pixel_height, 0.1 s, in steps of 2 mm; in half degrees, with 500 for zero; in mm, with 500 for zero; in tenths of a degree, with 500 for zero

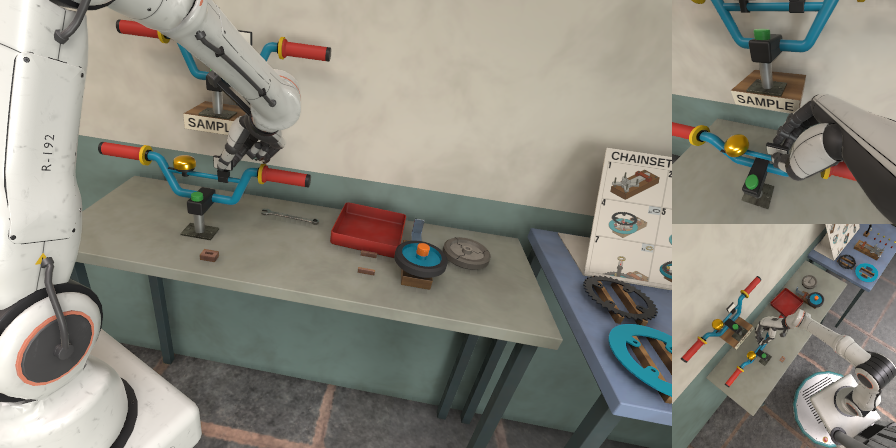R -218 393 897, -54 83 13, 20 -2 98, 13, tips 23 48 176, 34 83 178, 11 83 177, -15 60 81, -31 59 73. Base. Camera 1377, 5 52 85, 99 -10 0

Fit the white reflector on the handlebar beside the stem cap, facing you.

R227160492500500500508t499497501i499504500m499504500r500497510l501497508 B500500500
